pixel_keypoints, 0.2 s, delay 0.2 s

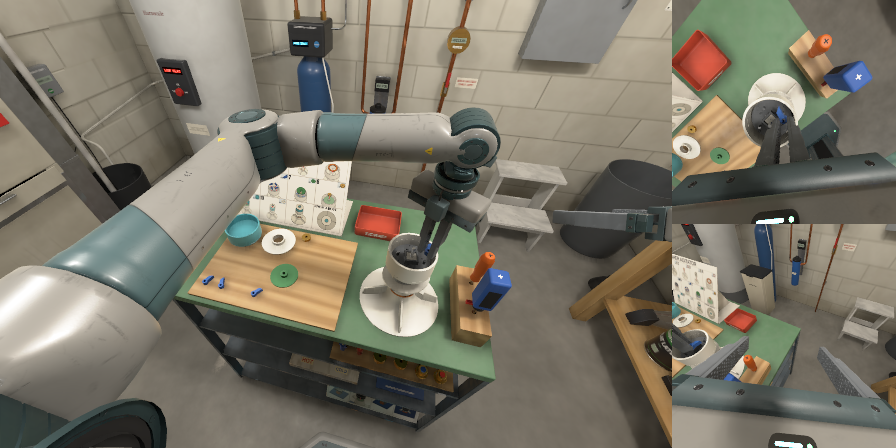R 486 -14 515, -18 -10 98, 98 -3 17, 128. L 199 54 588, 0 70 71, 69 52 -51, 13. Base. Camera 705, 0 -70 -72

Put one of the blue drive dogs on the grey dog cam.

R842496500 L603482521592545524584537513 B500500500
